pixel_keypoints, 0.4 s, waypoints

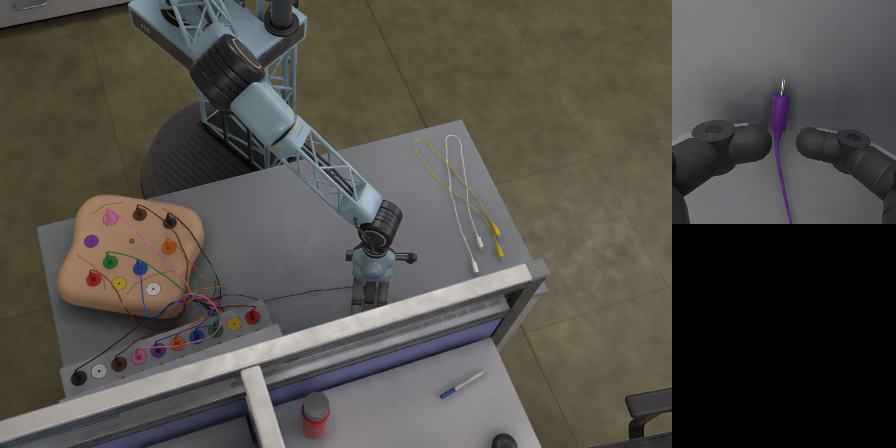R 79 152 1957, -6 55 83, -5 83 -55, 16, tips 0 -21 158, 30 124 157, 0 18 160, -30 123 158. Base. Camera 1811, 6 -48 -88

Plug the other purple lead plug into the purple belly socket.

R535559511530587510528602512t500500500i500500500m500500500r500502498 B500500500
